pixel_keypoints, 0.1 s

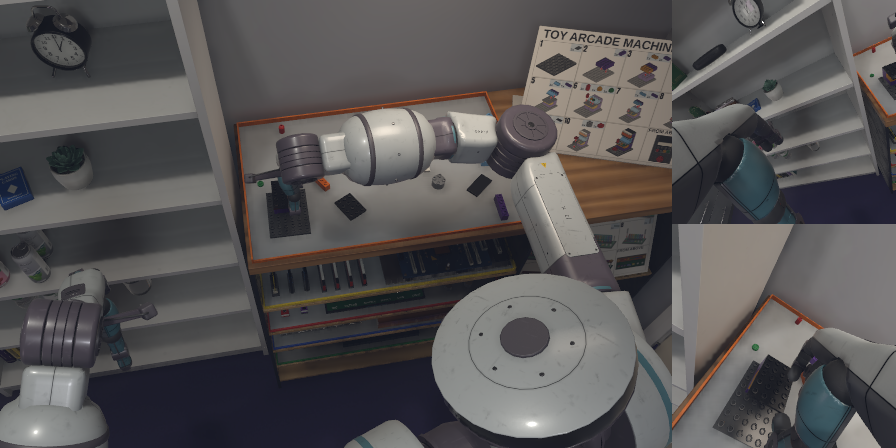R -97 -63 1353, 2 64 77, -12 -76 64, 31, tips 24 24 134, 24 96 137, 9 54 93. L -370 163 983, 0 55 83, 47 73 -49, 119, tips 21 14 152, 30 -130 154, 6 -130 154. Camera 1183, 0 -55 -83

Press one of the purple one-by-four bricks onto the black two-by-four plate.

R475383507478451509477431505t500500500i501497499m500500500 L250596500289700500264597500
